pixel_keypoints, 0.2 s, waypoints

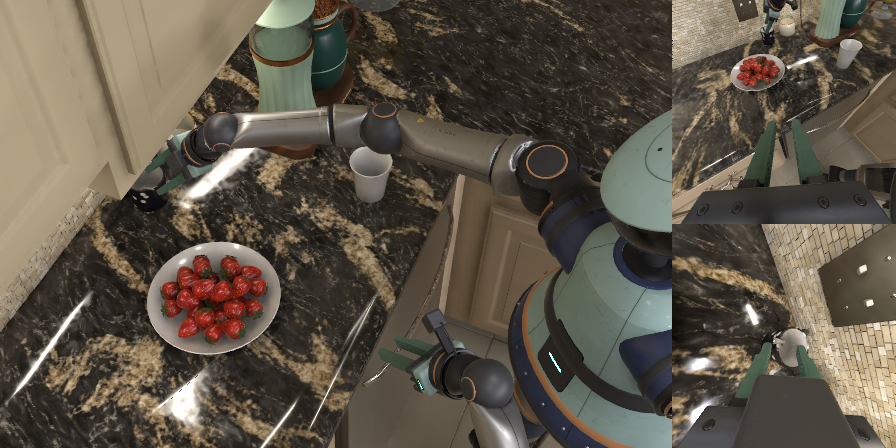R -344 -87 1724, -64 32 70, -47 -88 -3, 37. L 89 190 1359, -47 -8 88, 78 -51 37, 22. Camera 2330, -2 -61 -80

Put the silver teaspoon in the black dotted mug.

R354396500330452500314410500
